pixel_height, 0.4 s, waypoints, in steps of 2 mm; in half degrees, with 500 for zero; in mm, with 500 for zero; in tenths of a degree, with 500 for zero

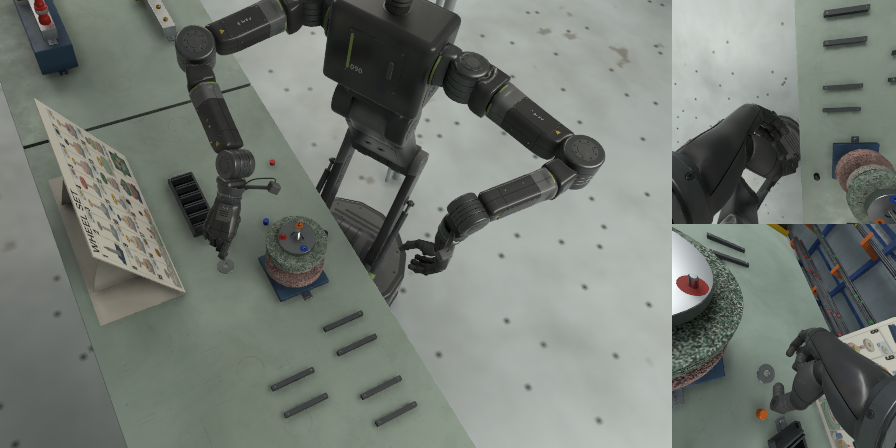R -115 1355 838, 0 100 1, -24 1 -97, 30, tips 15 16 110, 15 78 112, 6 44 73, -10 41 65, -21 39 59. L 315 1247 769, -68 66 32, -56 -75 34, 40, tips 15 -19 124, 21 -74 125, 4 -75 125, -12 -75 122, -28 -77 109. Base. Camera 2294, 9 82 56, 99 -11 0

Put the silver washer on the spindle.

R222258442499476500496t500502499i500499498m500500498r500500499l500500499 L408256524500501500499t500500500i500501500m500500500r500500500l500500500 B500500500
